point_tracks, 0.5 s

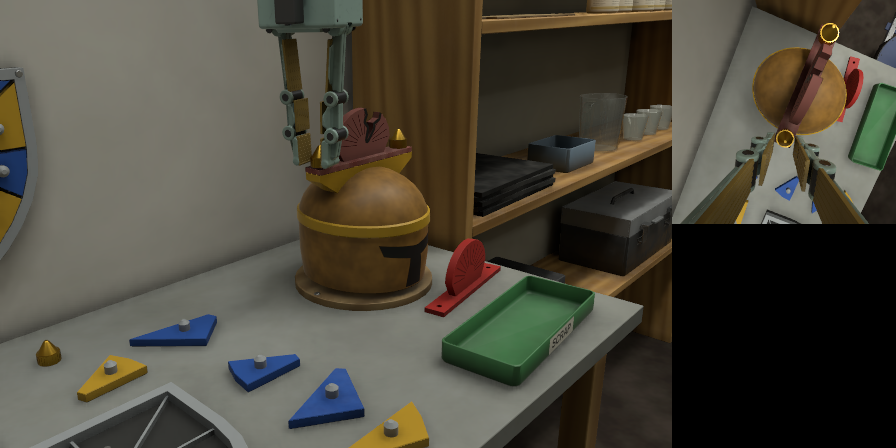R -29 -108 903, 3 95 32, 87 14 -48, 33. Camera 420, -3 -95 -32
0: (311.3, 59.9, 0.865)
1: (299.0, 145.6, 0.916)
2: (330.7, 148.5, 0.890)

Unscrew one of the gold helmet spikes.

0: (307.7, 59.0, 0.871)
1: (307.4, 142.2, 0.934)
2: (314.7, 149.2, 0.884)
